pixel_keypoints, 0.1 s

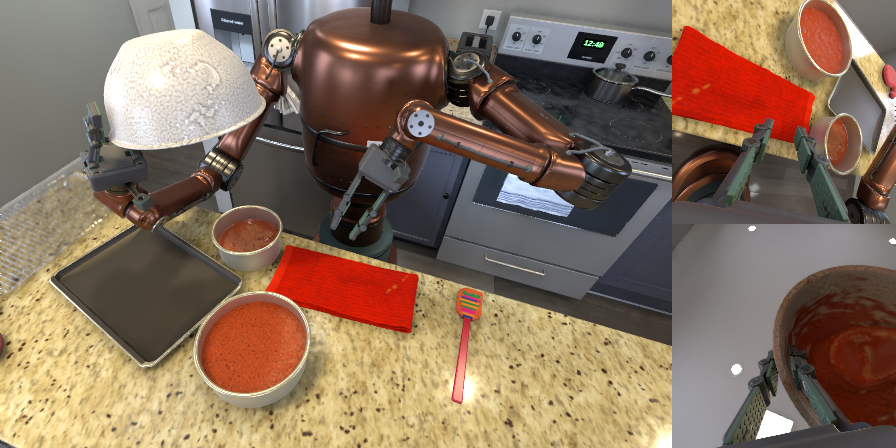R -344 -163 553, 41 -37 -83, 79 -31 53, 18. L 25 2 827, -50 80 34, -86 -49 -14, 37. Camera 712, 4 -72 -70

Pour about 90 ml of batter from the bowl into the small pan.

R280398500264338506280334490 L539433500
